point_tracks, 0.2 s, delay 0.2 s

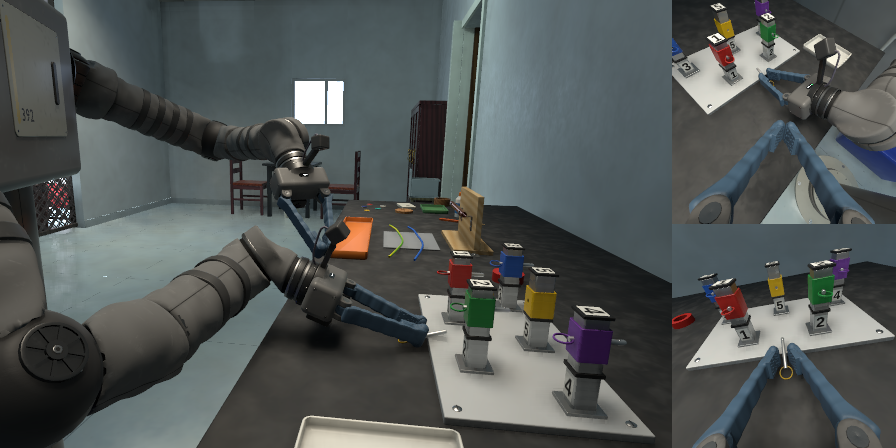R 113 150 596, 92 40 -3, -12 20 -97, 12. L -20 41 702, 33 82 -47, -88 8 -48, 0. Camera 1103, 2 -98 -20
0: (337.1, 294.8, 0.600)
1: (413.8, 323.7, 0.612)
2: (415.3, 333.7, 0.580)
10: (302.0, 191.0, 0.758)
11: (317.5, 247.9, 0.697)
12: (328.1, 246.6, 0.707)

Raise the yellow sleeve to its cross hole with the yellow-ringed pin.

0: (336.0, 297.0, 0.601)
1: (413.3, 326.5, 0.607)
2: (414.3, 332.7, 0.587)
10: (302.0, 191.0, 0.758)
11: (317.2, 247.9, 0.697)
12: (328.5, 246.5, 0.707)
